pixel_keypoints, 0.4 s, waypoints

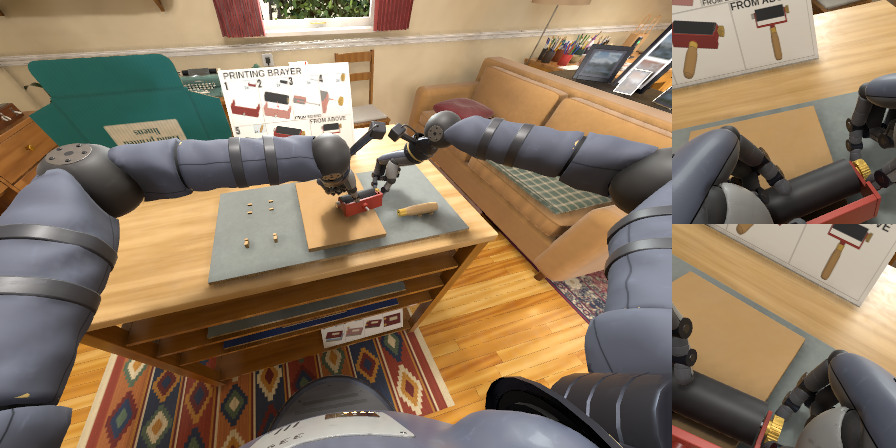R 121 -96 640, -25 82 51, -40 -57 72, 8, tips 15 30 124, 16 62 124, 7 45 63, -10 42 56, -22 42 51. L 43 -77 582, 43 54 72, 40 60 -69, 12, tips 15 -28 124, 15 -66 125, 6 -44 75, -10 -40 66, -22 -40 60. Head -8 49. Camera 465, 0 -67 -75

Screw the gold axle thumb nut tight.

R551383538543450504539447498t504533486i505472487r500500500l501500500 L495405506519462500512451509t500501500i500498500m500500500r500500500l500500500
